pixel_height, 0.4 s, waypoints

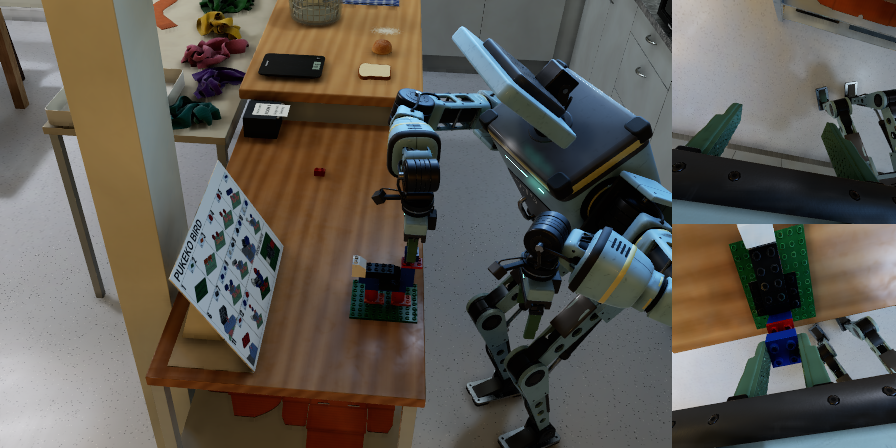R 185 998 1159, -1 100 1, 9 -1 100, 30. L 399 990 956, 0 100 0, 8 0 100, 89. Base. Camera 1164, 1 62 78, 100 -1 0

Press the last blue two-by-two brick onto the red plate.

R409252160500500500470 L525314174 B500500500
